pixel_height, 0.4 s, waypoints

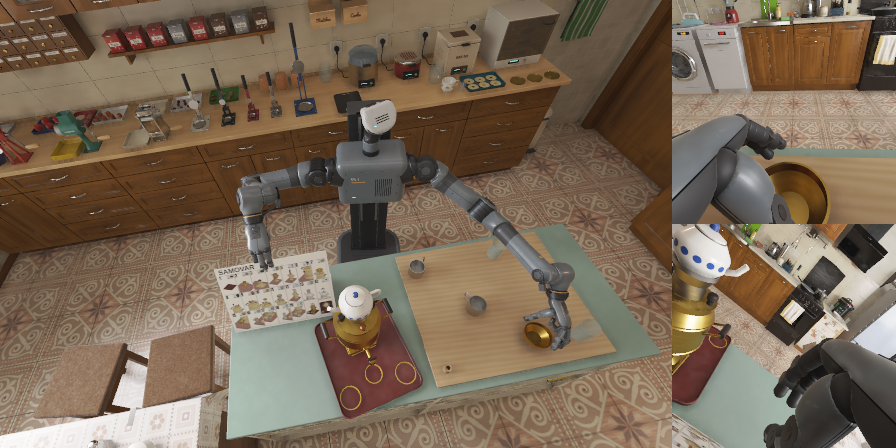R -300 894 534, 3 98 -18, 16 -18 -97, 28, tips 17 25 123, 26 69 125, 6 69 124, -13 40 66. L 643 1160 349, -46 84 -28, -51 0 86, 96, tips 17 12 122, 29 -105 124, 6 -106 125, -13 -40 66. Base. Camera 1238, -6 80 60, 100 8 0

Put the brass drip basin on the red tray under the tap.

R268259344500500500499t500500500i500499500m500500500r500500499 L538333056500500500500t500500500i500500500m500501500r500500500 B500500500
